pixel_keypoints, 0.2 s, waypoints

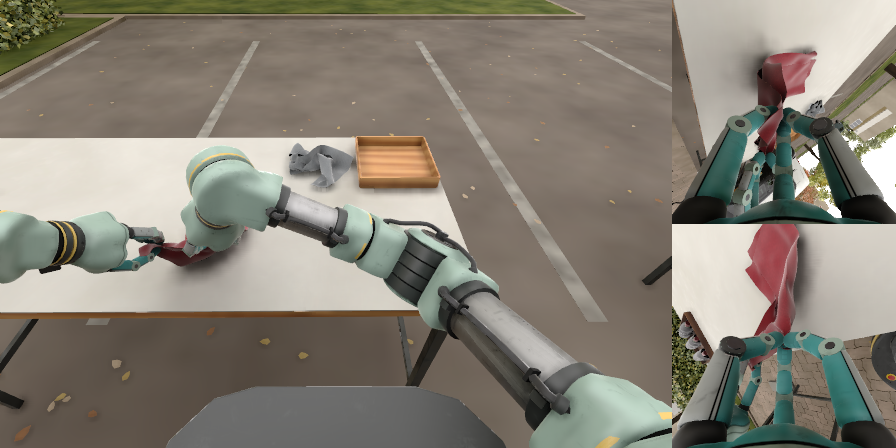R -236 27 580, -44 31 84, 34 93 -16, 2, tips 0 -9 144, 7 4 144, -8 5 145. L -341 33 585, 20 4 98, -78 -59 19, 0, tips 0 4 148, 9 -8 149, -6 -4 148. Base. Head 0 45. Camera 1396, 0 -71 -71

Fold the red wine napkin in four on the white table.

R374483478369500489372513493t500509495i489493493m514491491 L253512490310504494321520491t500483490i479515485m519511486 B500500500 E500500
